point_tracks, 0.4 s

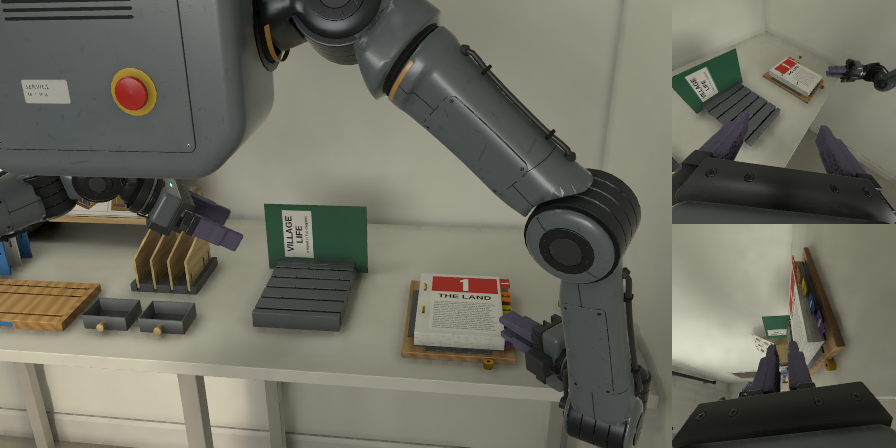R 278 163 1080, -48 -28 83, 19 89 41, 16. L -173 5 1075, 80 38 46, 32 38 -87, 94. Base. Camera 673, -4 -91 -41
0: (568.4, 359.3, 0.980)
1: (509.6, 316.1, 1.072)
2: (511.6, 335.0, 1.087)
10: (154.7, 195.8, 1.020)
11: (231.8, 240.4, 1.025)
12: (219.0, 212.9, 1.124)
base: (0.000, 0.000, 0.000)

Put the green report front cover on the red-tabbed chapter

0: (561.7, 323.7, 1.006)
1: (494.2, 286.1, 1.083)
2: (500.3, 306.3, 1.108)
10: (155.3, 195.7, 1.020)
11: (232.3, 240.3, 1.026)
12: (219.5, 212.8, 1.125)
